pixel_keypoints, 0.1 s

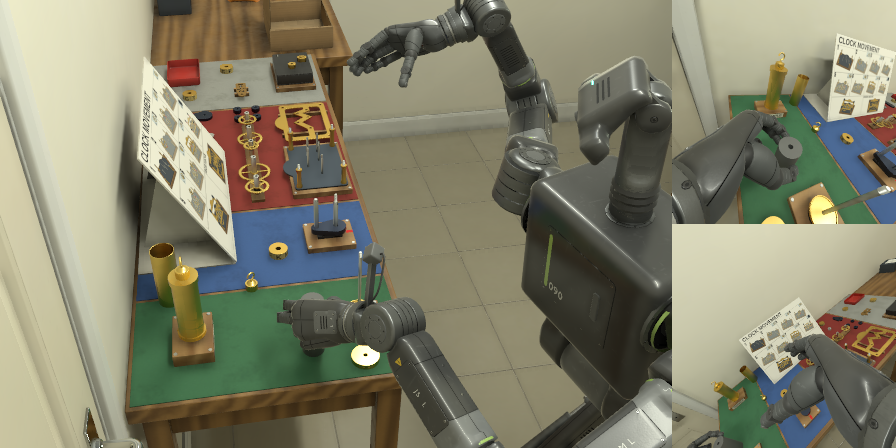R 76 -274 1344, -57 80 -19, -74 -40 55, 96, tips 15 -12 123, 21 106 124, 4 106 125, -13 107 122, -28 104 102. L -37 140 1240, -6 4 100, 100 -5 7, 41, tips 15 -20 124, 23 -76 125, 6 -76 125, -10 -41 65, -21 -39 59. Base. Camera 969, 0 -79 -61

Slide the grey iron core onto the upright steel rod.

R577198500566286500517258500 L480634501493624501461627501t500497501i500503500m500504501r500500501l500500501
